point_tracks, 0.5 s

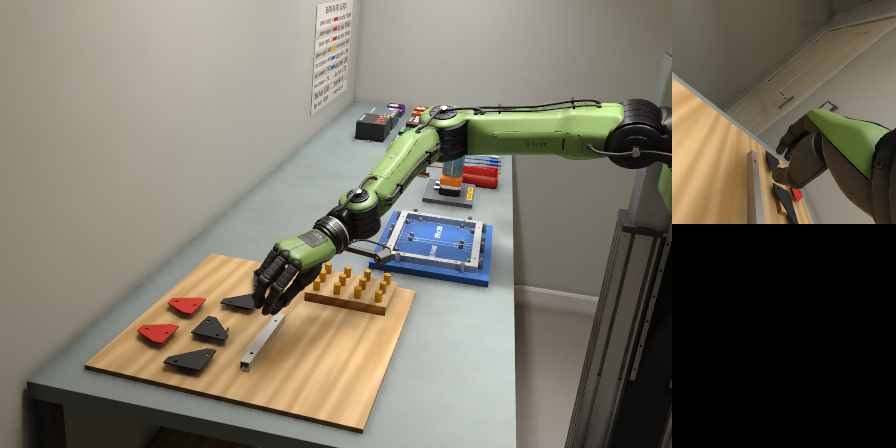R -100 125 1069, -57 82 2, -38 -24 -89, 19, tips 15 30 124, 24 65 125, 6 64 125, -10 41 65. Base. Camera 592, 7 -93 -36
0: (314.5, 240.5, 1.066)
1: (275.6, 306.0, 1.086)
2: (263.7, 302.5, 1.051)
3: (0.015, 0.030, 0.124)
4: (0.024, 0.065, 0.125)
5: (0.006, 0.064, 0.125)
6: (-0.010, 0.041, 0.065)
base: (0.000, 0.000, 0.000)

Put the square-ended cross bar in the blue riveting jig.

0: (318.3, 251.4, 1.055)
1: (277.6, 314.6, 1.083)
2: (260.3, 306.6, 1.056)
3: (0.015, 0.029, 0.124)
4: (0.023, 0.065, 0.125)
